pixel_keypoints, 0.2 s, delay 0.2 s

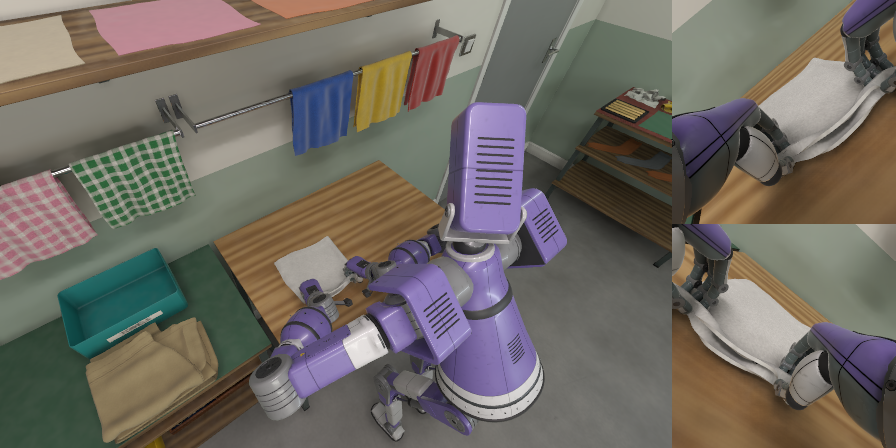R 58 199 1205, -13 55 83, -64 -68 35, 4, tips 18 42 120, 21 61 124, 5 61 123, -12 60 121. L -78 258 1148, -9 53 84, 40 79 -46, 6, tips 17 -41 121, 21 -62 124, 4 -62 124, -13 -60 121. Base. Camera 1052, 2 -66 -75

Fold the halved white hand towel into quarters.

R521557503515581505513577502t502524488i500480492m500491497r500497500 L478589503477610506475604502t502474487i499519493m501510496r500502500 B500500500
